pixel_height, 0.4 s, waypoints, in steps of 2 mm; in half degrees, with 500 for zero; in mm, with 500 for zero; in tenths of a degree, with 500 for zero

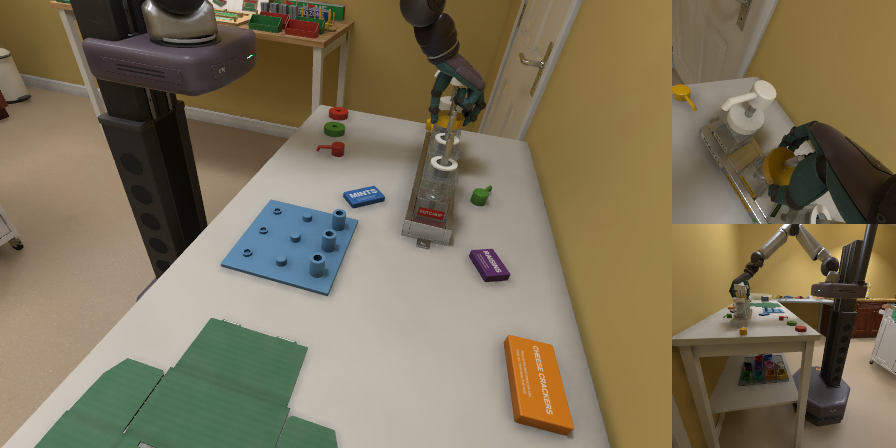R 261 292 736, -1 100 0, 99 1 12, 49, tips 13 14 124, 24 78 125, 6 79 125, -10 42 56, -22 41 51. Base. Camera 1289, 4 63 78, 100 -7 0

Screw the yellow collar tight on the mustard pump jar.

R448118498499565499486t504529493i498485498m500484496r500500500l501499501 B500500500
